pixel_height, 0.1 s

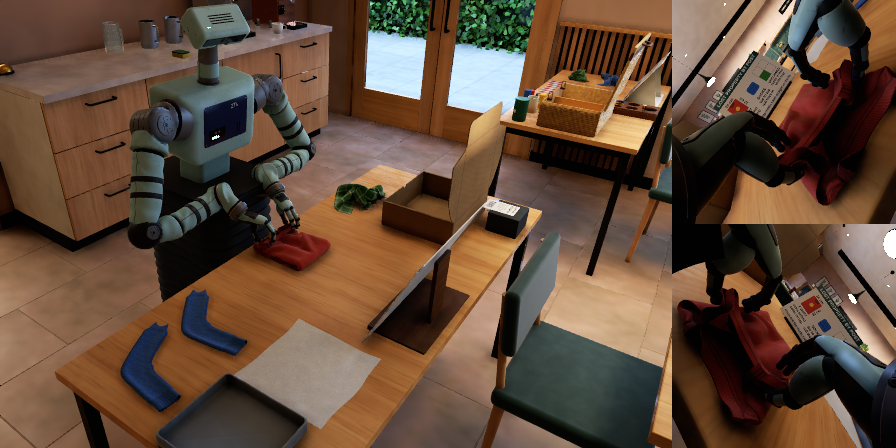R -203 923 1474, 28 94 -18, 91 -32 -25, 30, tips 13 18 105, 18 60 106, 4 61 105. L -131 922 1572, 28 94 -19, -57 32 75, 30, tips 13 -18 104, 18 -60 105, 3 -61 105. Base. Camera 968, 1 50 87, 100 -2 0

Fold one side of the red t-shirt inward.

R263239050500500500500t500500500m500500500 L289224049500500500501t500500500i500500500m500500500 B500500500
